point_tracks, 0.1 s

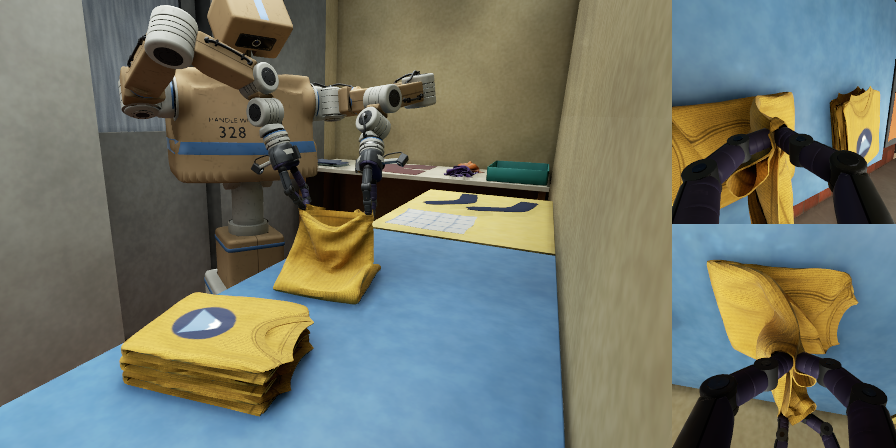R -79 -45 943, 37 93 -1, 35 -13 93, 0, tips 0 -1 144, 0 16 145. L 72 -31 896, -8 91 -41, -26 -41 -87, 0, tips 0 0 144, 0 -16 144. Base. Camera 1169, 2 -97 -26
0: (282.5, 156.6, 0.944)
1: (299.5, 204.4, 0.933)
2: (303.2, 203.6, 0.952)
3: (0.000, -0.001, 0.144)
4: (0.000, 0.016, 0.145)
10: (370.0, 163.4, 0.944)
11: (366.6, 207.1, 0.887)
12: (368.3, 211.1, 0.904)
13: (0.000, 0.000, 0.144)
14: (0.000, -0.016, 0.144)
base: (0.000, 0.000, 0.000)

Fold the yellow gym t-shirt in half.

0: (285.3, 164.5, 0.959)
1: (302.6, 211.4, 0.950)
2: (306.1, 210.5, 0.968)
3: (0.000, 0.010, 0.139)
4: (0.000, -0.002, 0.138)
10: (372.2, 170.3, 0.957)
11: (368.4, 214.8, 0.903)
12: (370.1, 218.2, 0.921)
13: (0.000, -0.025, 0.126)
14: (0.000, 0.024, 0.120)
